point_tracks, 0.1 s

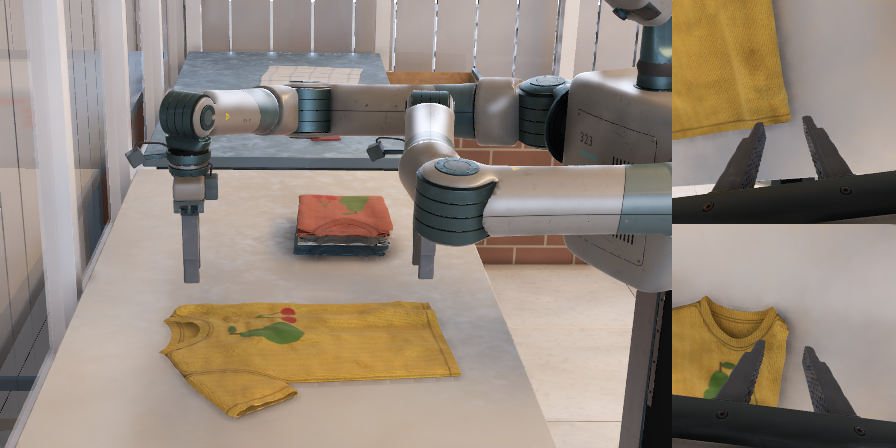R -235 72 1828, -2 94 35, -9 -35 93, 50. L 144 68 1863, -2 94 34, -9 -34 93, 50. Base. Camera 792, 2 -94 -35
0: (189.0, 197.7, 1.786)
1: (190.6, 275.6, 1.795)
2: (191.8, 259.2, 1.861)
10: (424.9, 195.3, 1.822)
11: (418.4, 255.9, 1.896)
12: (425.4, 271.7, 1.831)
base: (0.000, 0.000, 0.000)

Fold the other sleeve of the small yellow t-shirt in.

0: (188.6, 200.9, 1.740)
1: (190.2, 280.8, 1.749)
2: (191.4, 263.7, 1.815)
10: (430.1, 198.7, 1.776)
11: (423.2, 260.6, 1.849)
12: (430.5, 277.0, 1.784)
